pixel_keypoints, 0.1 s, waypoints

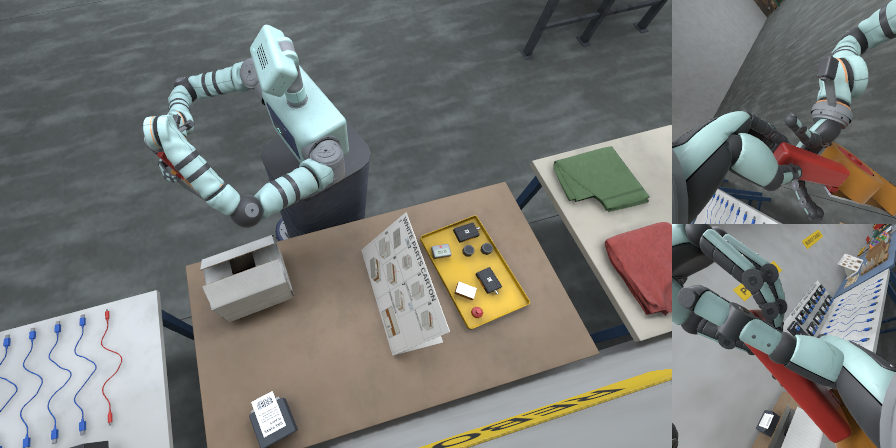R -479 -149 1189, 61 71 -34, -79 59 -16, 42, tips 100 -5 38, 18 50 105, 3 50 105. L -502 -207 1151, 2 43 90, 85 47 -24, 16, tips 11 -25 104, 17 -54 105, 3 -53 105. Base. Camera 1480, -2 -43 -90

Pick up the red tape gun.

R328389497356418498336438496t500500499i500501500m500500500 L311353499332396501327391497t505469485i500522489m500511496 B500500499
